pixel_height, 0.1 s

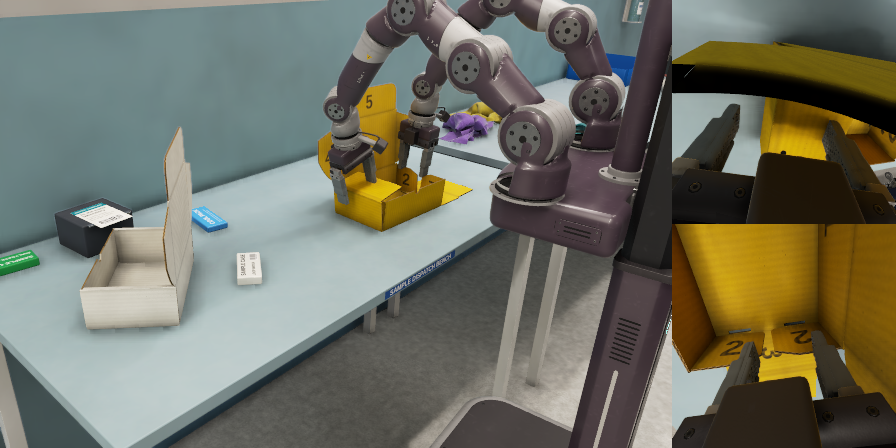R 219 516 1497, -7 100 7, -76 -9 64, 57. L 64 512 1326, 21 95 22, 67 -30 67, 90. Base. Camera 601, 1 42 91, 100 -3 0

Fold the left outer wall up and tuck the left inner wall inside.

R413171073498500498501 L356187088500500500500 B500500500
